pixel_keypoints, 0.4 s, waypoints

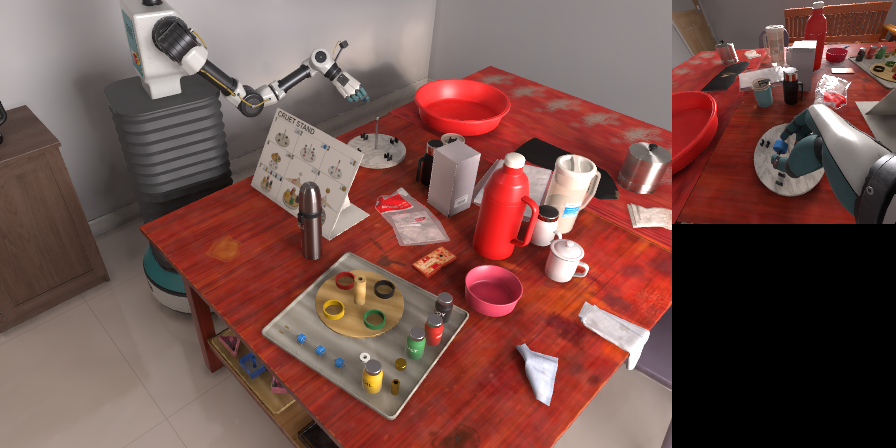R 108 -488 2012, 56 39 73, 49 56 -67, 16, tips 15 26 125, 15 69 126, 6 45 65, -10 42 58, -22 41 52. Base. Camera 1124, 0 -77 -64

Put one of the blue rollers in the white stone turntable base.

R510317538525340533528343538t501507499i500493499m500500500r500500500l500500500 B500500500
